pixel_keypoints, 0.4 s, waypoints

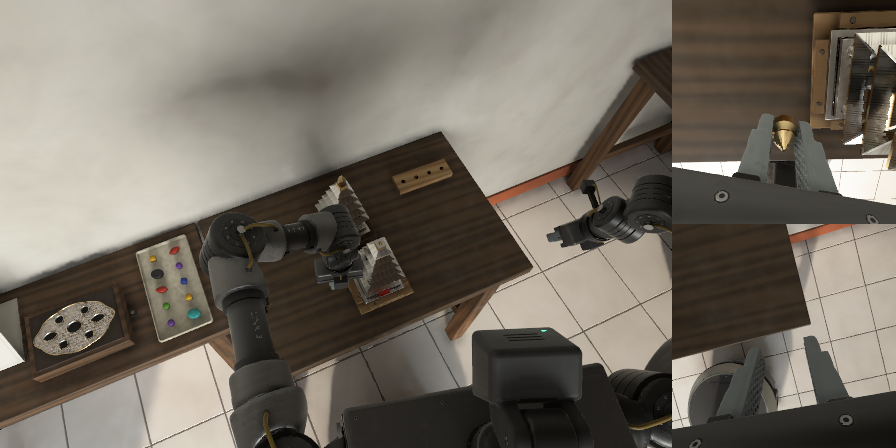R 524 24 1161, -12 15 98, 93 -32 16, 36. L 7 152 1266, 1 47 88, 99 -13 6, 20. Base. Camera 2095, -2 -47 -88

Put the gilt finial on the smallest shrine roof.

R753502500 L518512409520545417512549417 B500500500
